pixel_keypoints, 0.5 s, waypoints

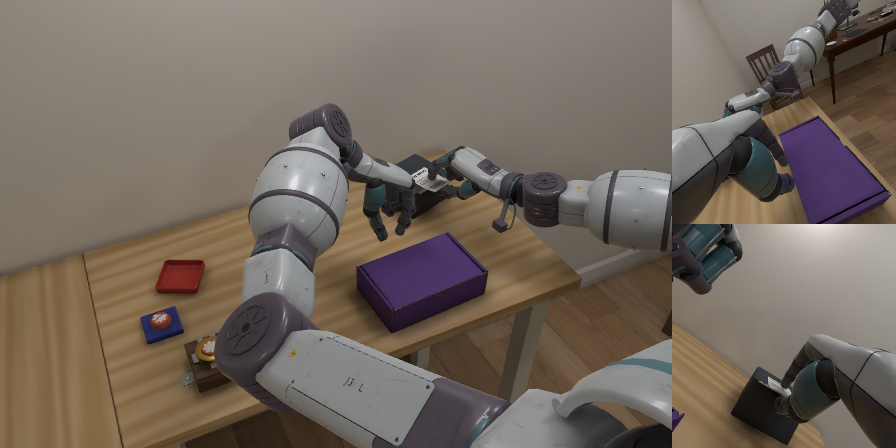R 229 -88 1403, -45 23 86, -49 -87 -3, 3, tips 21 44 153, 23 81 155, 9 54 93. L 105 10 1225, 9 86 50, -89 29 -34, 5, tips 21 -40 154, 24 -77 155, 8 -55 93. Base. Camera 1716, -3 -77 -64

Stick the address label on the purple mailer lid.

R637414500604444500601434500t500507500i500501500m500500499 L551422500547510499560502501t500501500i500500500m500500500 B500500500
